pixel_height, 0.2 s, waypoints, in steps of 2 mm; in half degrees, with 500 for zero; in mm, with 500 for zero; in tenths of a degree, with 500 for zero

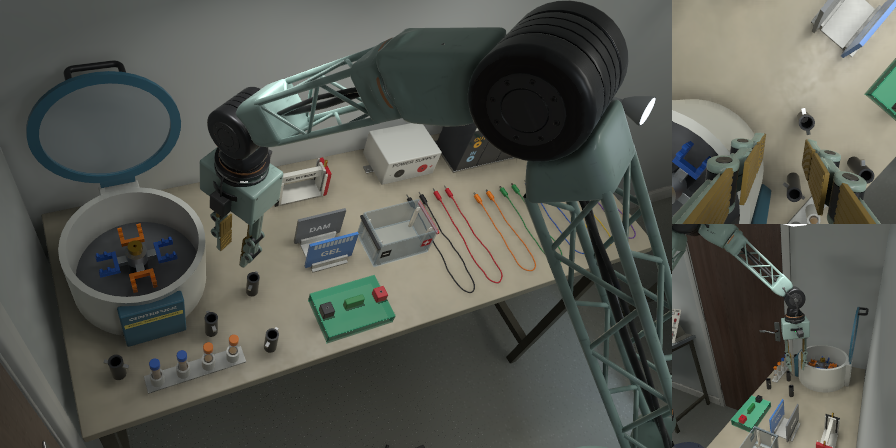R -37 978 658, -1 100 0, 81 1 -58, 47. Base. Camera 1997, 13 79 60, 99 -16 0

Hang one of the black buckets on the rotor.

R252257493500469498500 B501500500
